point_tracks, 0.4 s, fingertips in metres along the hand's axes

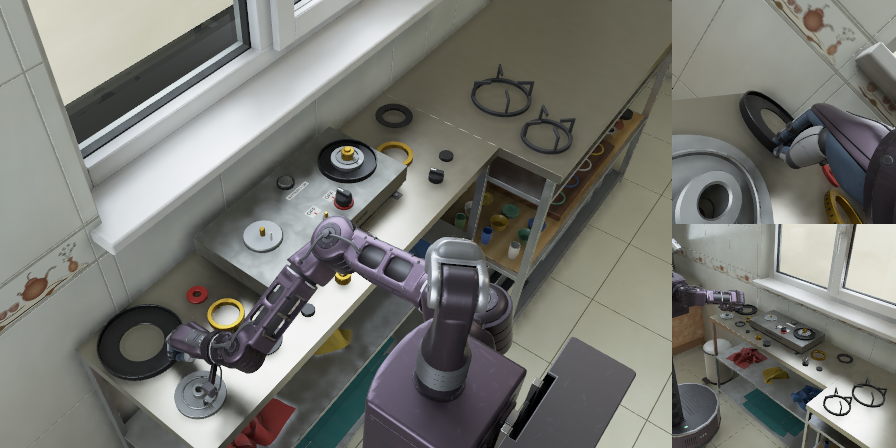R -317 262 1418, -39 46 80, -79 -61 -3, 0, tips 12 36 103, 21 44 106, 5 45 105, -8 34 52, -17 33 47. Base. Camera 1232, 0 -67 -74
0: (189.3, 334.6, 1.322)
1: (180.0, 357.6, 1.418)
2: (172.0, 351.5, 1.417)
3 thumb: (0.012, 0.036, 0.103)
4 index: (0.021, 0.044, 0.106)
5 middle: (0.005, 0.045, 0.105)
6 ring: (-0.008, 0.034, 0.052)
7 little: (-0.017, 0.033, 0.047)
base: (0.000, 0.000, 0.000)

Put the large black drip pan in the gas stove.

0: (188.1, 327.0, 1.300)
1: (177.3, 349.5, 1.396)
2: (169.1, 343.4, 1.395)
3 thumb: (0.021, 0.075, 0.074)
4 index: (0.012, 0.017, 0.091)
5 middle: (0.003, 0.024, 0.090)
6 ring: (-0.008, 0.034, 0.050)
7 little: (-0.017, 0.033, 0.045)
